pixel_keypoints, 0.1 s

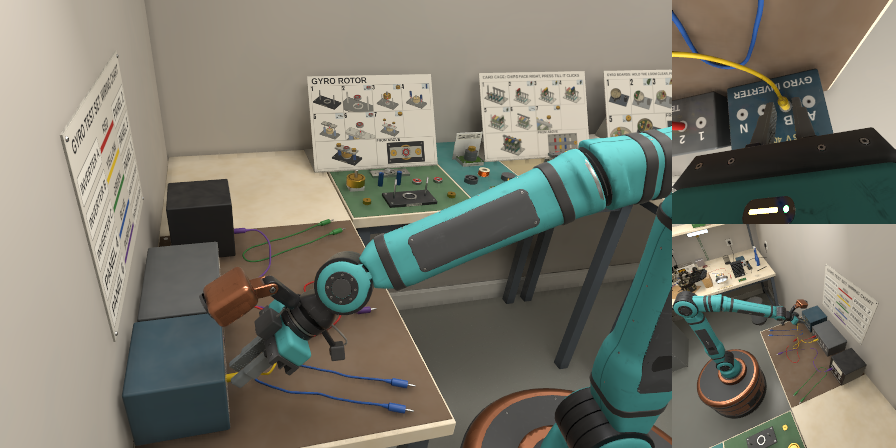R -151 231 770, -74 65 17, 25 51 -82, 23. Base. Camera 663, 4 -86 -51

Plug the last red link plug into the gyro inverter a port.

R464641496 B500500500
